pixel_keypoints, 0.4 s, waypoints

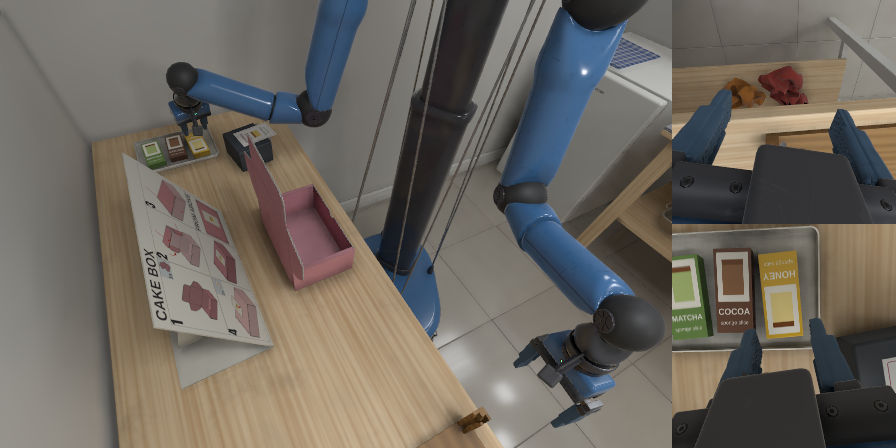R -425 -291 1032, -27 25 93, 83 -44 35, 47. L 369 298 618, -13 73 67, 26 68 -69, 94. Base. Camera 745, 4 -63 -77

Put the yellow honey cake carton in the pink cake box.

R353331556348371548372361550 L743698500 B500500500
